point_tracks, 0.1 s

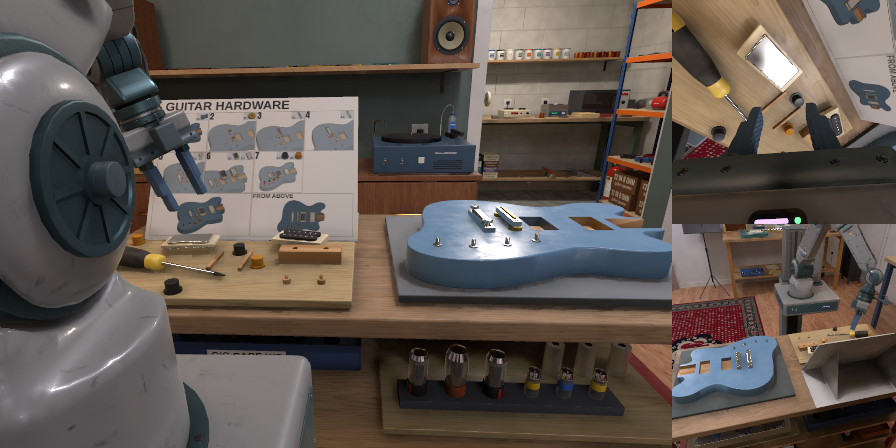R -242 -46 643, 33 85 42, 55 -53 65, 46. Camera 1134, -2 -95 -31
0: (145.2, 123.2, 0.593)
1: (167.9, 204.4, 0.622)
2: (200.2, 184.6, 0.664)

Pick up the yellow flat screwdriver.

0: (106.1, 130.0, 0.607)
1: (137.3, 206.0, 0.609)
2: (170.0, 188.4, 0.659)
